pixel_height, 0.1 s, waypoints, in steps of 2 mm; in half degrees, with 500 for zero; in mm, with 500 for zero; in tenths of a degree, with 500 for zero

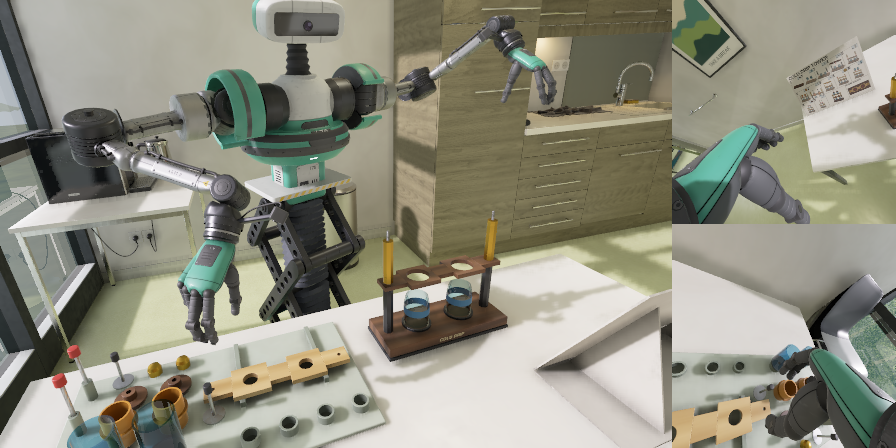R -215 386 527, 0 100 1, -32 1 -95, 60, tips 15 9 124, 23 84 126, 6 84 125, -10 40 66, -22 39 60. L 520 104 1096, 0 100 0, -61 0 79, 96, tips 15 12 123, 21 -106 124, 4 -106 125, -13 -107 122, -28 -104 102. Base. Camera 1309, -2 38 92, 100 5 0

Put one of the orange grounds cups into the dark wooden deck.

R174355443500522501501t499500500i500501500m500499500r500500500l501500499 L523098603500499500500 B500500500
